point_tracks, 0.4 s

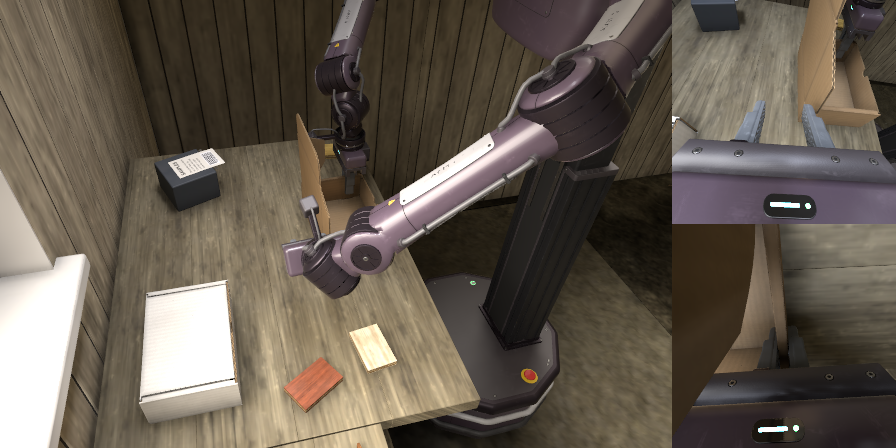R 29 -89 1194, -1 74 67, -27 -65 71, 9. L -48 34 900, -21 -14 97, 96 -20 18, 44. Base. Camera 1565, 1 -74 -67
0: (348.5, 143.6, 1.113)
1: (348.8, 189.5, 1.184)
2: (345.3, 182.4, 1.204)
10: (320.2, 255.3, 0.784)
11: (325.3, 238.2, 0.906)
12: (291.1, 245.5, 0.894)
base: (0.000, 0.000, 0.000)

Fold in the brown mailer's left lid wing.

0: (348.5, 146.3, 1.119)
1: (348.8, 191.6, 1.190)
2: (345.6, 185.1, 1.209)
10: (317.7, 250.3, 0.793)
11: (322.8, 234.1, 0.915)
12: (288.9, 241.4, 0.903)
